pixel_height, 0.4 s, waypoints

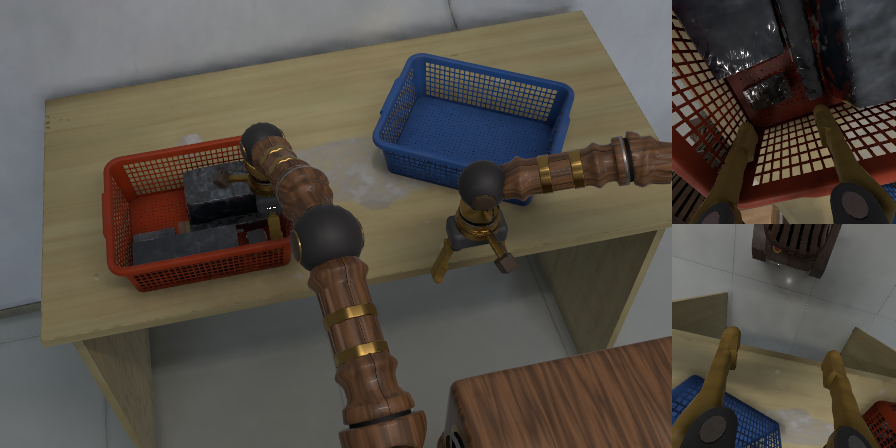R 171 1153 781, 0 100 0, -98 0 -19, 100. L -159 1187 904, 0 100 0, -10 0 100, 72. Camera 1239, -4 80 60, 100 4 0

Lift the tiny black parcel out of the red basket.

R470266086500500500500 L262229052501493500491
